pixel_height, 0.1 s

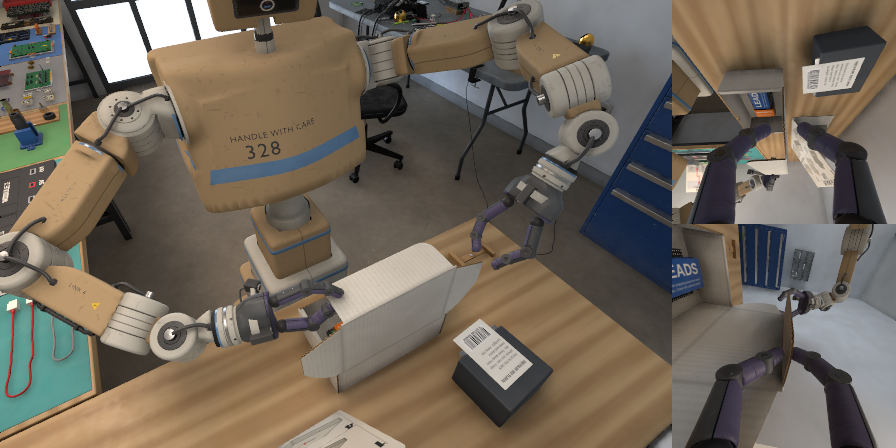R -17 493 343, 97 -3 24, -5 -99 10, 5, tips 0 -8 144, 0 14 147. L 250 499 440, -50 82 -28, 48 0 -88, 29, tips 0 23 146, 0 -23 147. Base. Camera 717, -2 69 72, 100 3 0

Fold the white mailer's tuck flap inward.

R327295238530500518526t500486501i500513499 L488252218500500500501t500500500i500500500 B500500500
